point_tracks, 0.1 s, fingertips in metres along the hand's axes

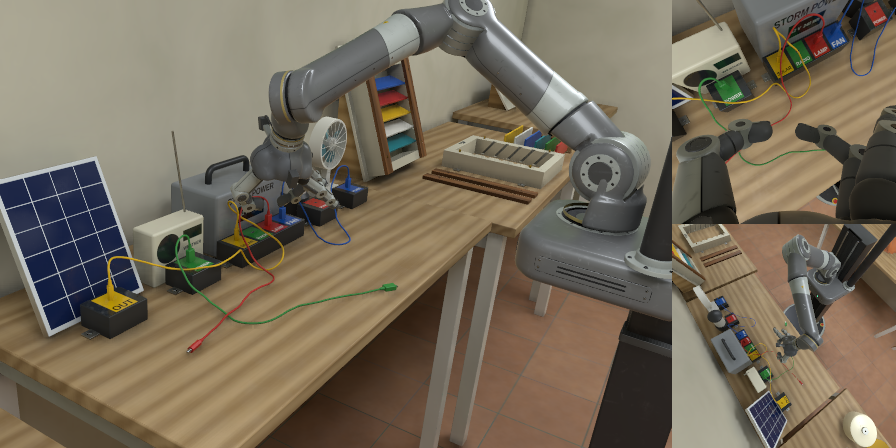R -130 -38 1290, -24 63 74, 89 -16 42, 27, tips 0 -26 158, 30 124 158, 0 24 160, -30 125 157. Base. Camera 646, 9 -92 -37
0: (279.6, 161.8, 1.200)
1: (257.7, 205.8, 1.280)
2: (280.2, 202.3, 1.300)
3 thumb: (0.000, -0.026, 0.158)
4 index: (0.030, 0.124, 0.158)
5 middle: (0.000, 0.024, 0.160)
6 ring: (-0.030, 0.125, 0.157)
base: (0.000, 0.000, 0.000)

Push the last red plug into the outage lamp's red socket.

0: (260.4, 158.5, 1.174)
1: (245.6, 212.3, 1.241)
2: (270.0, 210.2, 1.255)
3 thumb: (0.000, -0.027, 0.158)
4 index: (0.030, 0.125, 0.157)
6 ring: (-0.030, 0.125, 0.156)
